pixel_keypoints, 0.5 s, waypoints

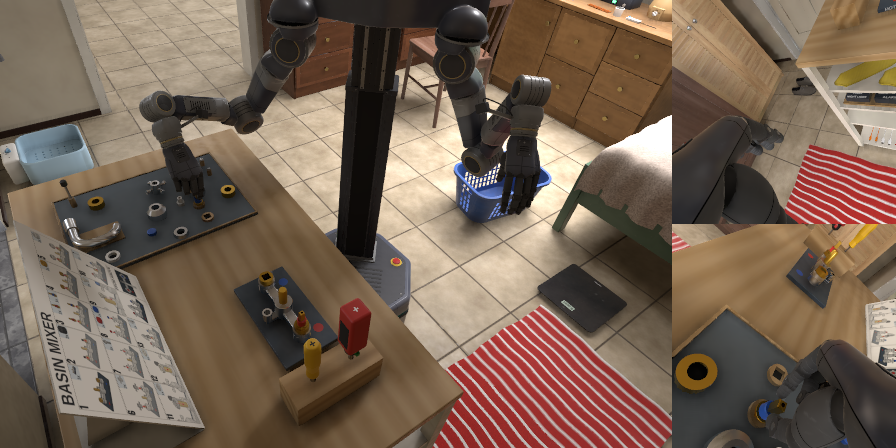R -377 -86 1210, -4 72 69, 59 58 -56, 9, tips 15 30 124, 15 64 126, 7 44 74, -10 41 66, -21 40 59. L 401 -75 1075, -4 72 69, 13 -68 72, 96, tips 15 12 123, 21 -106 124, 4 -106 125, -13 -107 122, -28 -104 102. Base. Camera 1693, 4 -72 -70

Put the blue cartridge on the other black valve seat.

R352397500359448498362455502t500509500i501490500r500500500l500500500 L681390500
